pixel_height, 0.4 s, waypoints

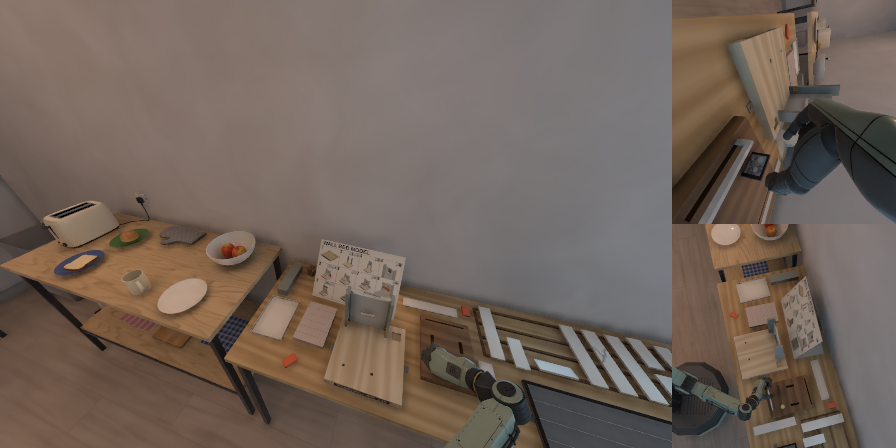R 370 848 416, 23 69 69, -94 -3 35, 43, tips 20 13 149, 20 99 150, 8 53 90, -14 48 80. Base. Head 31 33. Camera 957, 0 55 84, 100 0 0

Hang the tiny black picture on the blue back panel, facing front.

R440358097501493496501t500500500i500500500m499500500r500501500 B500500500 E500501
